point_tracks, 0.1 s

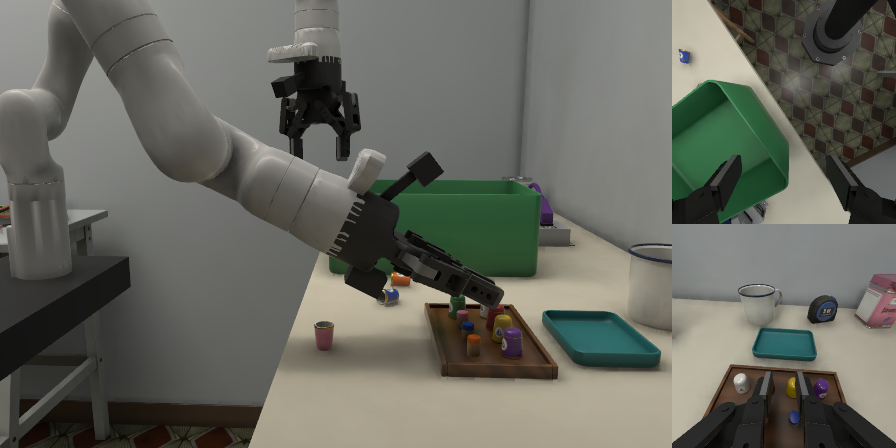R 138 61 595, 89 44 7, 1 15 -99, 25. L -27 -113 952, 1 99 11, -80 -6 60, 85. Camera 232, 0 -98 -19
0: (366.0, 231.1, 0.586)
1: (467.3, 278.4, 0.617)
2: (477.8, 289.9, 0.573)
10: (316.9, 76.5, 0.939)
11: (293.1, 153.2, 0.984)
12: (344.5, 152.2, 0.921)

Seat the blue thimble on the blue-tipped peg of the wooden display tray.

0: (359.2, 208.6, 0.598)
1: (445.6, 268.0, 0.642)
2: (461.1, 277.4, 0.591)
10: (317.0, 76.5, 0.939)
11: (293.2, 153.2, 0.984)
12: (344.6, 152.3, 0.921)
